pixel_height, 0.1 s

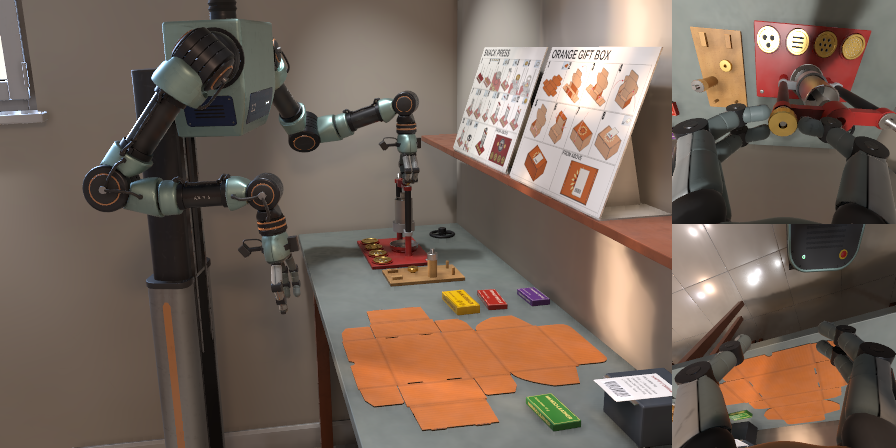R -124 518 1386, 14 99 -2, 13 0 99, 74, tips 0 -46 145, 12 45 147, -12 45 147. L 197 408 2032, 0 100 0, -15 0 99, 27, tips 0 23 129, 12 -21 131, -12 -22 131. Base. Camera 645, -1 25 97, 100 4 0

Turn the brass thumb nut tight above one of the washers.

R286297128500500500501t500500500i500500500m500500500 L406182238500444500501t500500500i500500500m500500500 B500500500
